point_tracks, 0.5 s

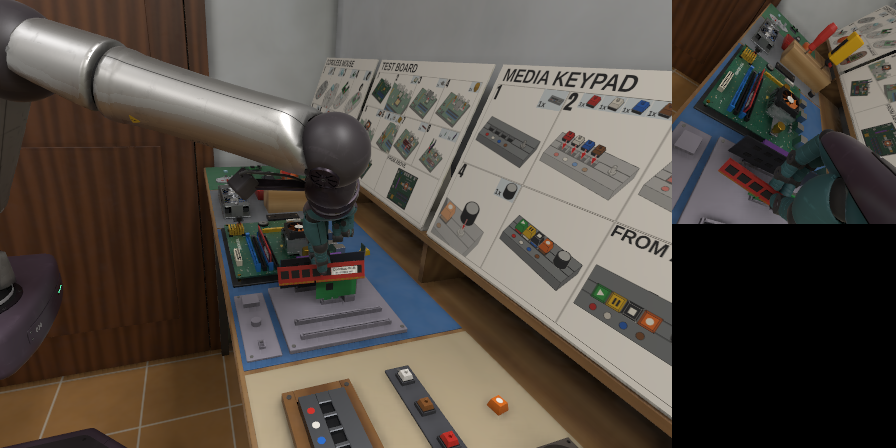R -22 60 595, 4 89 45, -12 -44 89, 0, tips 15 40 124, 23 53 125, 7 53 125, -10 42 56, -22 42 51. Base. Camera 372, 6 -92 -38
0: (315.5, 188.8, 0.541)
1: (321.3, 265.7, 0.586)
2: (320.1, 258.7, 0.604)
3: (0.015, 0.040, 0.124)
4: (0.023, 0.053, 0.125)
5: (0.007, 0.053, 0.125)
6: (-0.010, 0.042, 0.056)
7: (-0.022, 0.042, 0.051)
base: (0.000, 0.000, 0.000)

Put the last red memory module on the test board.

0: (248.5, 155.8, 0.583)
1: (268.0, 229.7, 0.624)
2: (274.8, 223.8, 0.640)
3: (0.018, 0.060, 0.116)
4: (0.021, 0.044, 0.121)
5: (0.005, 0.042, 0.120)
7: (-0.021, 0.041, 0.052)
